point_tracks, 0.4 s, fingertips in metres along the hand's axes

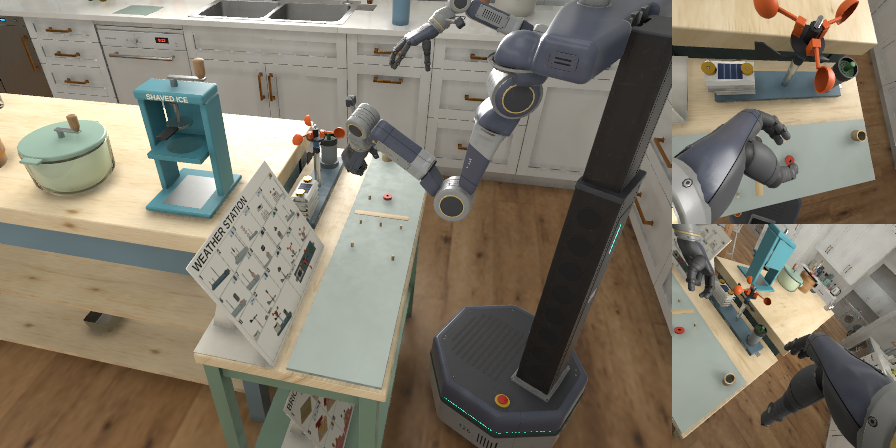R 247 -516 1631, -15 81 57, -97 0 -25, 96, tips 15 -12 123, 21 106 124, 4 106 125, -13 107 122, -28 104 102. L 93 -187 1465, 57 16 81, 77 -43 -46, 38, tips 15 -20 124, 24 -74 125, 6 -73 125, -10 -40 66, -22 -39 59. Base. Camera 1705, -2 -80 -61
0: (419.1, 27.8, 1.562)
1: (426.6, 66.9, 1.645)
2: (393.6, 64.2, 1.616)
3 thumb: (0.015, -0.012, 0.123)
4 index: (0.021, 0.106, 0.124)
5 middle: (0.004, 0.106, 0.125)
6 ring: (-0.013, 0.107, 0.122)
7 little: (-0.028, 0.104, 0.102)
10: (344.0, 148.1, 1.368)
11: (374.7, 154.6, 1.451)
12: (358.8, 164.3, 1.478)
13 thumb: (0.015, -0.020, 0.124)
14 index: (0.024, -0.074, 0.125)
15 middle: (0.006, -0.073, 0.125)
16 ring: (-0.010, -0.040, 0.066)
17 little: (-0.022, -0.039, 0.059)
base: (0.000, 0.000, 0.000)

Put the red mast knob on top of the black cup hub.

0: (419.1, 27.8, 1.562)
1: (426.5, 67.0, 1.645)
2: (393.6, 64.2, 1.617)
10: (355.1, 145.6, 1.395)
11: (381.9, 163.8, 1.476)
12: (364.1, 169.7, 1.500)
16 ring: (-0.010, -0.041, 0.066)
17 little: (-0.021, -0.040, 0.059)
